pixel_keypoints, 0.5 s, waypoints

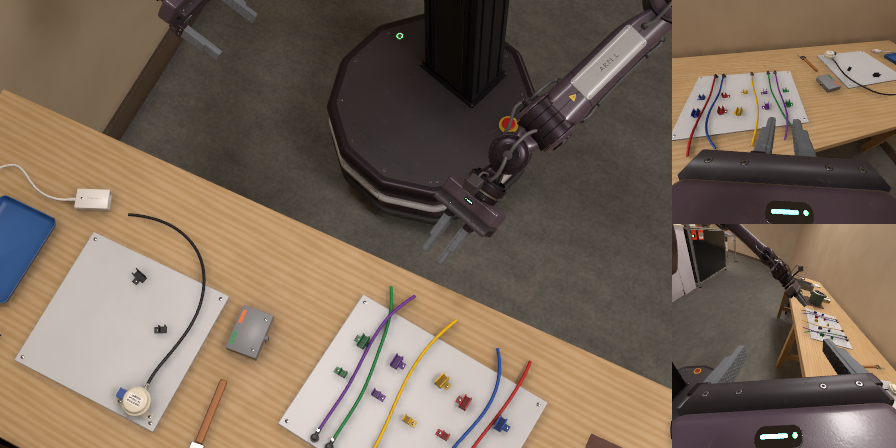R -182 -334 1961, 80 60 3, -46 64 -61, 110. L 171 45 1905, -56 78 27, -69 -62 36, 24. Base. Camera 2743, -8 -38 -92

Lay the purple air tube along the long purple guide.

R342153500415185500377245500 L622525545569582546585609547 B500500500
